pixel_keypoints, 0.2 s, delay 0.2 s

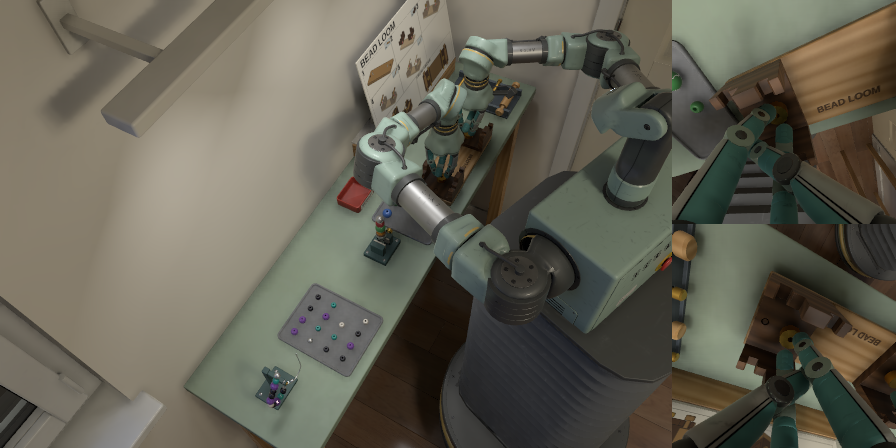R 362 -266 1625, 11 55 83, -58 71 -40, 31, tips 0 34 129, 8 14 155, -16 11 155. L 273 -146 1556, 11 56 82, 42 -78 47, 29, tips 0 -34 130, 12 -11 155, -15 -8 155. Base. Camera 1309, -11 -55 -83

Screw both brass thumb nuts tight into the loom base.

R633300501624338505636360497t500500500i507500501m501497501 L603368500595404502609425498t500500500i501499500m500500500 B500500500
